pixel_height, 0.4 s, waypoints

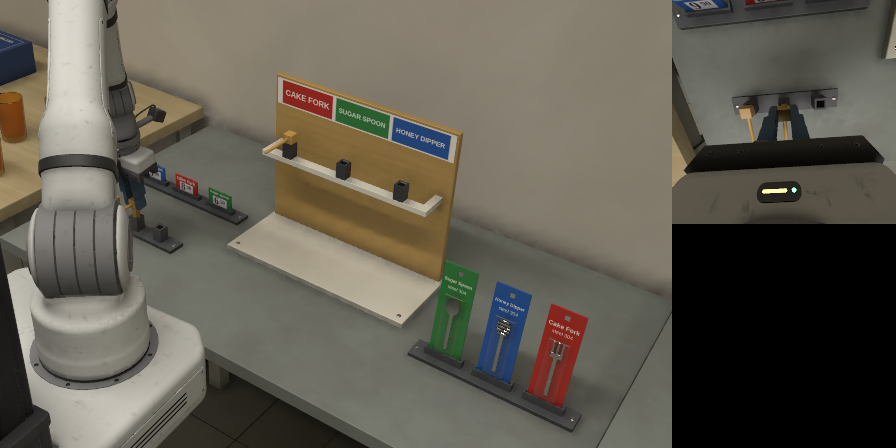R -333 861 1360, 8 99 12, 83 0 -56, 17. Camera 933, 3 55 83, 100 -5 0

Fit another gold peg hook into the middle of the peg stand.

R138173133500500500483
